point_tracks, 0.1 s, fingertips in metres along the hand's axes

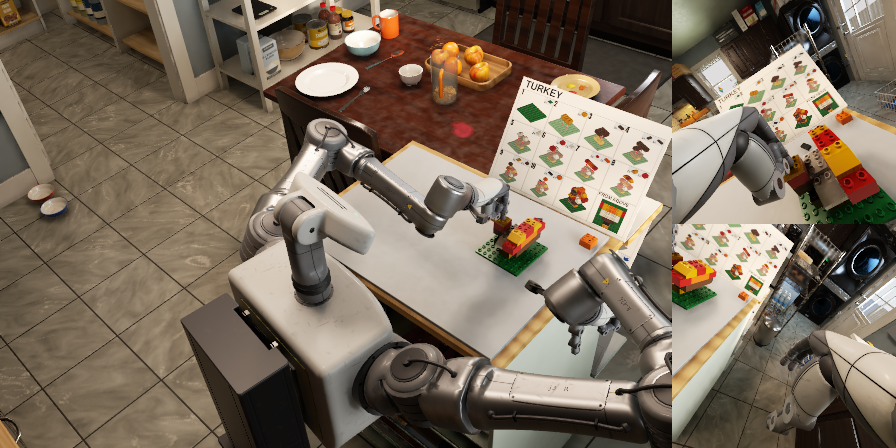R 502 218 1372, 11 73 67, 80 -47 38, 74, tips 11 6 134, 25 96 135, 7 96 135, -11 43 71. L 412 -23 1712, 41 56 72, -65 73 -20, 0, tips 23 -48 87, 19 -47 132, 6 -47 80, -11 -44 71. Base. Camera 1291, -11 -73 -67
0: (596.7, 292.9, 1.291)
1: (572.2, 345.9, 1.354)
2: (603.5, 320.7, 1.390)
3 thumb: (0.011, 0.006, 0.134)
4 index: (0.025, 0.096, 0.135)
5 middle: (0.007, 0.096, 0.135)
6 ring: (-0.011, 0.043, 0.071)
10: (489.5, 184.7, 1.625)
11: (499.0, 216.7, 1.710)
12: (503.9, 210.8, 1.714)
13 thumb: (0.023, -0.048, 0.087)
14 index: (0.019, -0.047, 0.132)
15 middle: (0.006, -0.047, 0.080)
16 ring: (-0.011, -0.044, 0.071)
base: (0.000, 0.000, 0.000)

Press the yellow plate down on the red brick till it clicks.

0: (596.3, 292.9, 1.290)
1: (571.8, 346.0, 1.353)
2: (603.3, 320.5, 1.389)
3 thumb: (0.012, 0.005, 0.134)
4 index: (0.026, 0.096, 0.135)
6 ring: (-0.011, 0.044, 0.071)
10: (487.9, 181.3, 1.616)
11: (497.1, 213.8, 1.700)
12: (502.0, 208.0, 1.704)
13 thumb: (0.022, -0.048, 0.087)
14 index: (0.020, -0.045, 0.131)
15 middle: (0.006, -0.046, 0.081)
